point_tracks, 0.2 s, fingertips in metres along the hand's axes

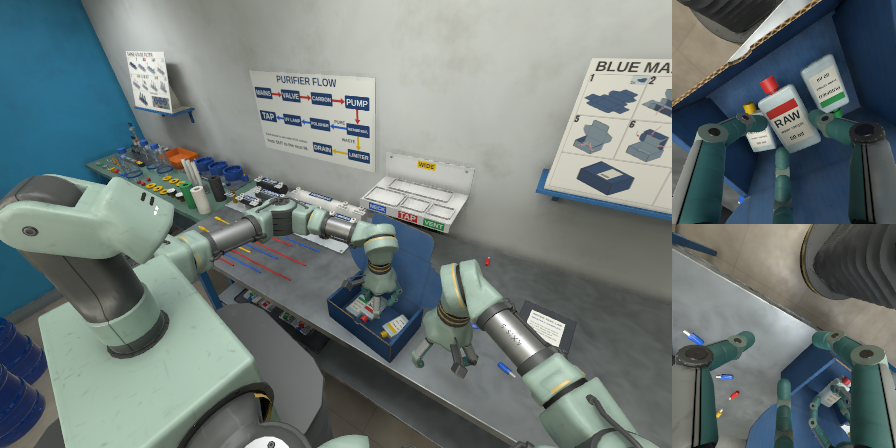R 224 286 671, 1 77 64, -83 -35 44, 74, tips 0 -46 147, 39 22 147, -39 22 147. L 123 230 866, 7 80 59, -71 -37 59, 50, tips 0 40 147, 25 -16 145, -25 -17 145. Base. Camera 784, -8 -80 -59
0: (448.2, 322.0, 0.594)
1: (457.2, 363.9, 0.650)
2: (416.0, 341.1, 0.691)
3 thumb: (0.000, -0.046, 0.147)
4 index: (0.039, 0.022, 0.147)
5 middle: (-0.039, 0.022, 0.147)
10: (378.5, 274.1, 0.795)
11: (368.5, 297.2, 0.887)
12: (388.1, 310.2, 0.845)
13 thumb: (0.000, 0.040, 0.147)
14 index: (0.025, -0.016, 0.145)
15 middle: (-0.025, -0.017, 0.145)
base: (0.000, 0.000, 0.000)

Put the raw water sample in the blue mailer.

0: (447.8, 321.8, 0.594)
1: (457.0, 363.7, 0.650)
2: (415.6, 340.8, 0.691)
3 thumb: (0.000, -0.045, 0.147)
4 index: (0.038, 0.022, 0.146)
5 middle: (-0.039, 0.023, 0.147)
10: (378.1, 284.9, 0.818)
11: (370.4, 307.5, 0.906)
12: (385.4, 317.9, 0.873)
13 thumb: (0.000, 0.025, 0.144)
14 index: (0.026, -0.007, 0.144)
15 middle: (-0.023, -0.006, 0.142)
